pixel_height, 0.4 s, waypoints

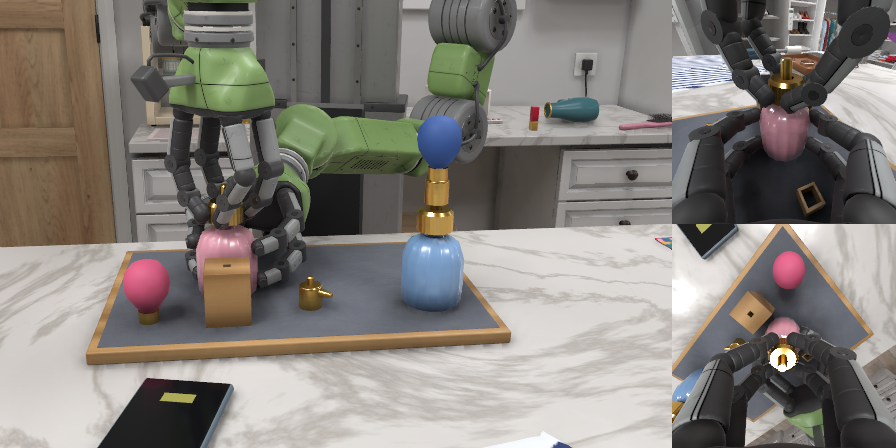R -102 200 653, 0 100 0, -80 0 60, 8, tips 19 -13 146, 18 11 146, -18 10 145, -18 -12 146. L -99 252 661, -23 25 -94, -97 0 24, 49, tips 18 33 146, 18 -32 146, -18 -32 146, -18 33 146. Base. Camera 297, 0 31 95, 100 -1 0

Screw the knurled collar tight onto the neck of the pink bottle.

R225207097500594500492t499509496i500486494m500487495r500514494 L231257044500500500485t500478494i501533488m501533488r501467489 B500500500
